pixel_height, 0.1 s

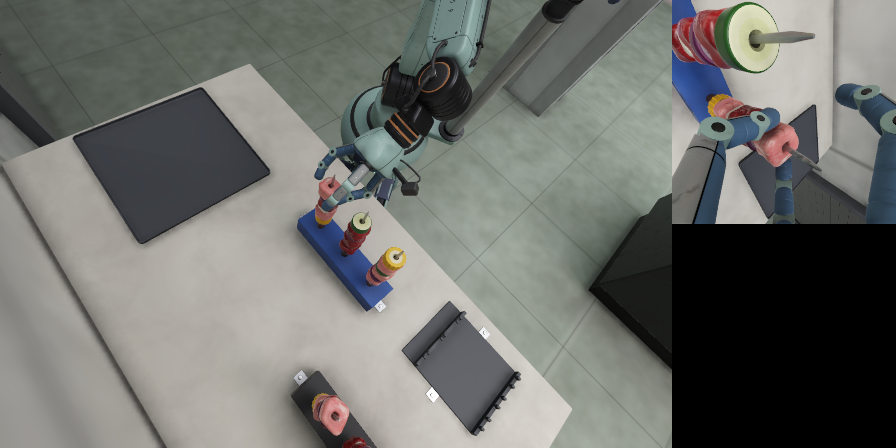R 83 511 299, -57 71 -41, -81 -56 16, 67, tips 0 -13 147, 50 29 147, -47 27 147. Base. Camera 743, 15 90 42, 99 -16 0

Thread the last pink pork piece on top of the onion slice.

R351183241500500500535t500454501i506503500m491505500 B500500500
